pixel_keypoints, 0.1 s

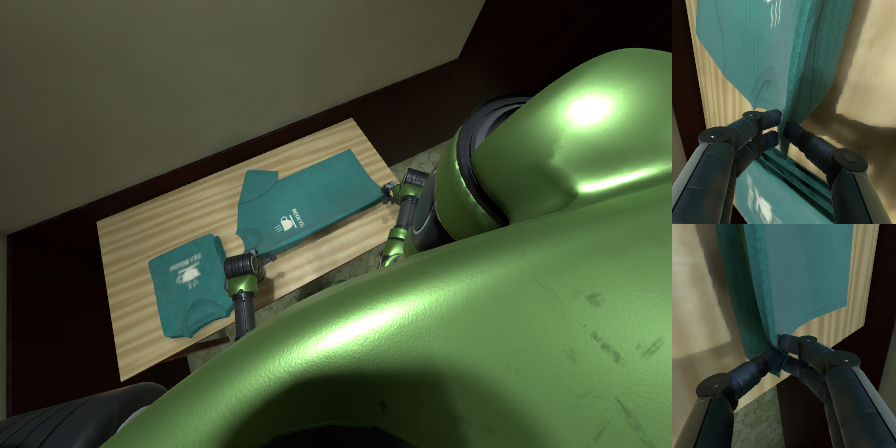R 221 -143 985, -31 -26 91, -36 -86 -37, 0, tips 0 -9 144, 12 3 146, -12 3 146. L -318 129 879, -31 -25 92, 36 86 36, 0, tips 0 7 145, 12 -10 147, -12 -10 147. Base. Camera 975, 0 -36 -93

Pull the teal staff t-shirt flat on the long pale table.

R565461511551459510549453511t500526484i500479488m500479488 L420572512422555512419550512t500471481i500523488m500524488
